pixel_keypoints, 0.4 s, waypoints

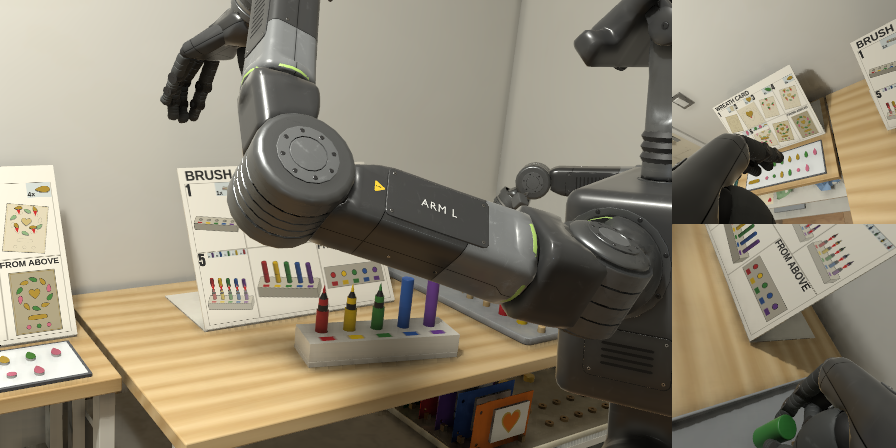R 276 89 1613, -8 96 25, -96 -15 25, 7, tips 16 30 124, 16 60 125, 7 44 63, -10 42 57, -22 41 51. L -141 -133 975, -8 97 25, 81 21 -55, 96, tips 15 12 123, 21 -106 124, 4 -106 125, -13 -107 122, -28 -104 102. Base. Camera 543, 8 -97 -25

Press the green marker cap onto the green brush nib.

R619464445616554447606552446t502520493i504480493m500500500r500500500l500501499 L390194500422350500355332500 B500500500
